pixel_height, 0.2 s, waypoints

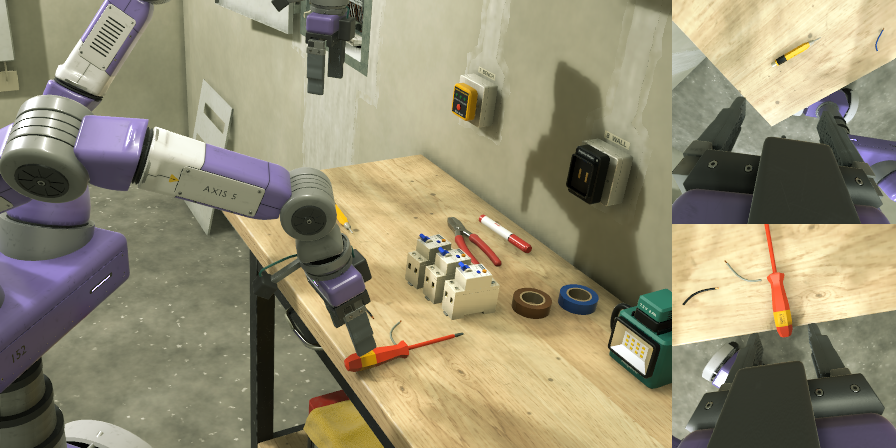R 54 645 883, 31 94 15, 44 0 -90, 60. L 3 449 1378, 0 100 0, -33 0 -94, 94. Camera 717, 2 48 88, 100 -5 0

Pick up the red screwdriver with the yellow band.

R355344043500501500486 L325078267
